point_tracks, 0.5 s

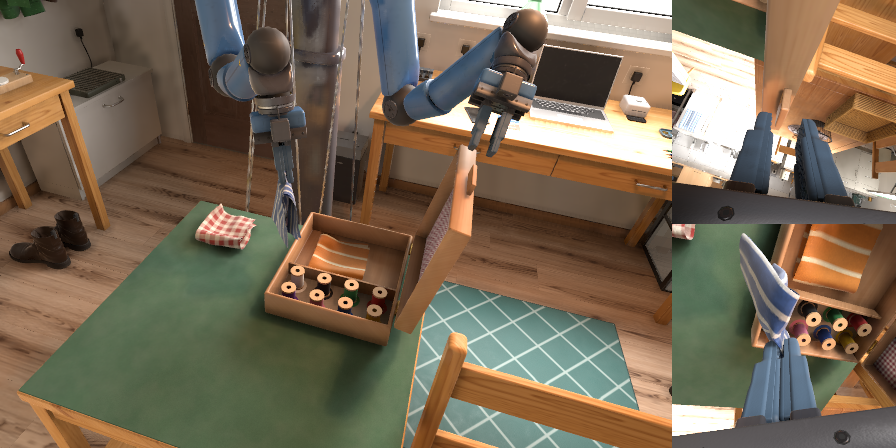R -97 -92 831, 8 90 43, 97 -17 16, 3. L 254 -135 745, -37 92 -12, 93 36 -6, 22. Base. Camera 1465, 8 -78 -62
0: (275.6, 111.5, 0.778)
1: (278.5, 175.7, 0.829)
2: (290.6, 173.9, 0.832)
10: (505.1, 82.4, 0.760)
11: (494.4, 148.5, 0.744)
12: (471.1, 139.9, 0.746)
base: (0.000, 0.000, 0.000)

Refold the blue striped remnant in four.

0: (261.7, 115.9, 0.765)
1: (264.0, 180.7, 0.816)
2: (276.1, 178.1, 0.824)
10: (505.1, 82.5, 0.760)
11: (494.5, 148.6, 0.744)
12: (471.2, 140.0, 0.746)
